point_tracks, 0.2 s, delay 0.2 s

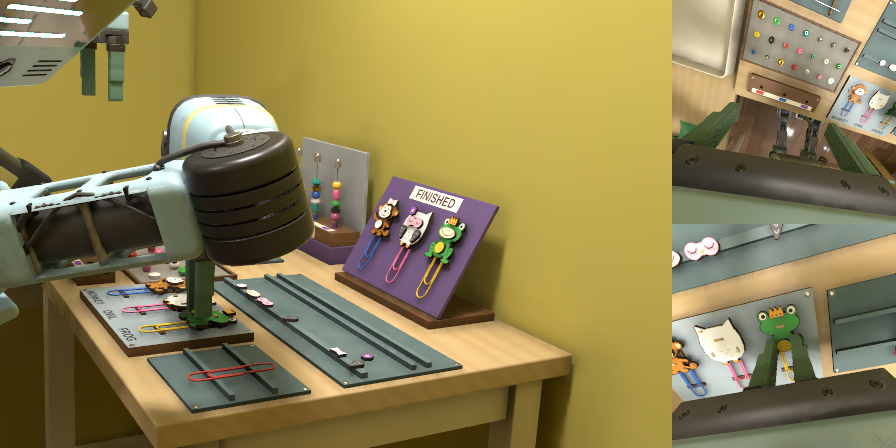R -170 100 1049, -5 98 21, 48 21 -85, 18. L -367 -209 1324, -5 98 20, 57 19 -80, 110. Base. Camera 346, 5 -98 -20
0: (199.7, 208.7, 1.024)
1: (193.0, 299.2, 1.065)
2: (203.6, 308.1, 1.033)
10: (100.3, 10.6, 1.300)
11: (115.6, 92.5, 1.273)
12: (86.7, 86.8, 1.376)
base: (0.000, 0.000, 0.000)

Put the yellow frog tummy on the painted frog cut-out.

0: (199.4, 212.3, 1.025)
1: (193.3, 303.2, 1.064)
2: (202.7, 311.1, 1.035)
10: (100.3, 10.7, 1.300)
11: (115.7, 92.5, 1.273)
12: (86.7, 86.8, 1.376)
